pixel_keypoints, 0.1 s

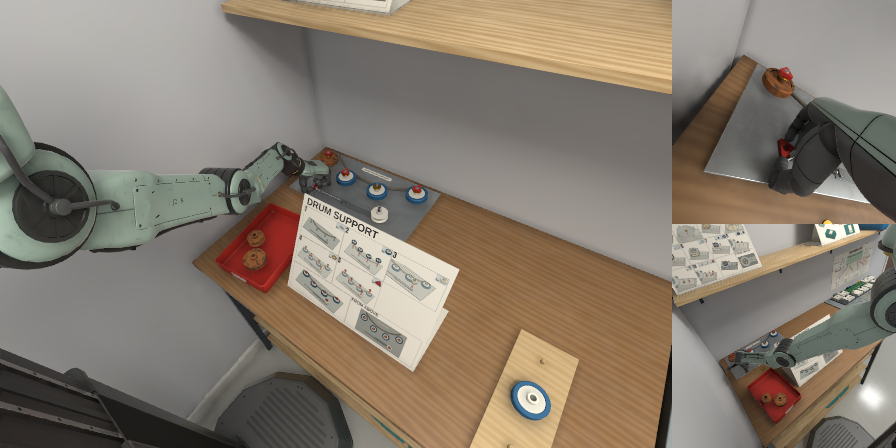R -72 -134 1246, 10 64 76, 80 -51 33, 17, tips 22 31 129, 23 82 130, 8 52 89, -13 49 80. Base. Camera 855, -10 -64 -76

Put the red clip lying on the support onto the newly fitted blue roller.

R475409501477448502483443499t500502500i500496501m500500500r500500500
